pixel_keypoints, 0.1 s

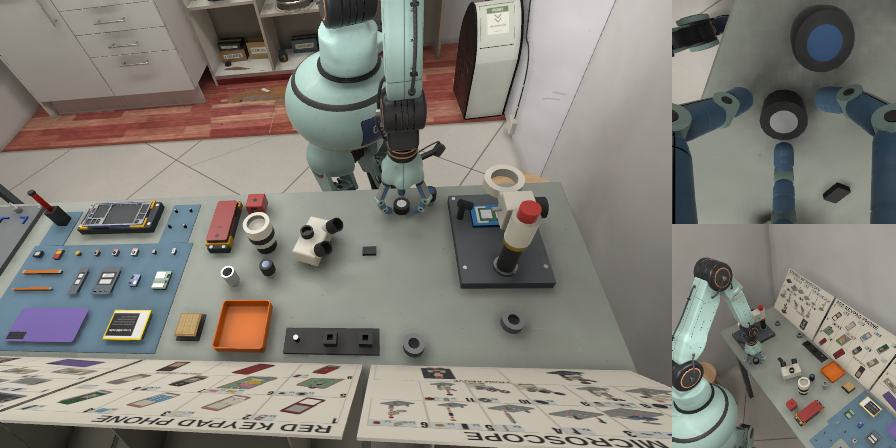R 152 -50 866, 13 60 79, -7 80 -60, 54, tips 0 -35 146, 30 17 146, -30 17 147. Base. Camera 1514, -13 -60 -79

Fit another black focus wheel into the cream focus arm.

R565411503564450502565486502i500501500m500501500 B500500500
